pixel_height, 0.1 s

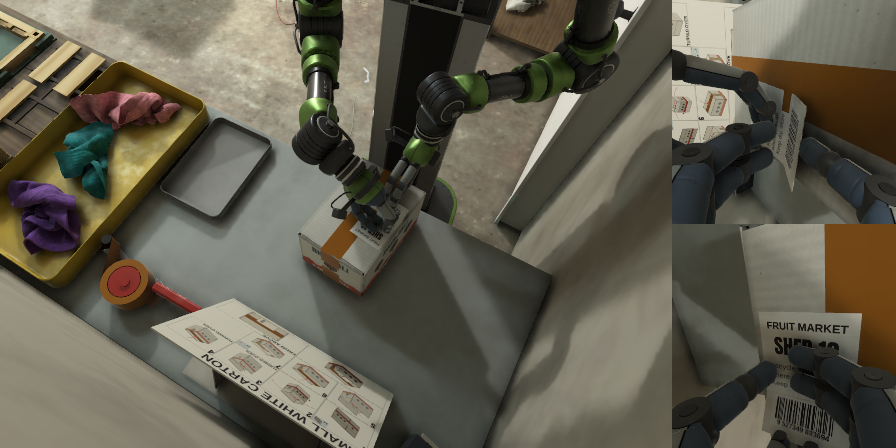R 86 892 429, 34 90 -26, -73 43 53, 9, tips 0 -14 145, 12 12 146, -12 12 146. L 115 883 487, -47 62 -63, 37 79 50, 18, tips 0 20 145, 12 -15 147, -12 -15 147. Base. Camera 1062, -1 90 44, 100 1 0

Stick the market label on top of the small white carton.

R379225163501500500512t500500500i500511504m500513504 L392197179500500500498t500497500i500500500m500500500 B500500500
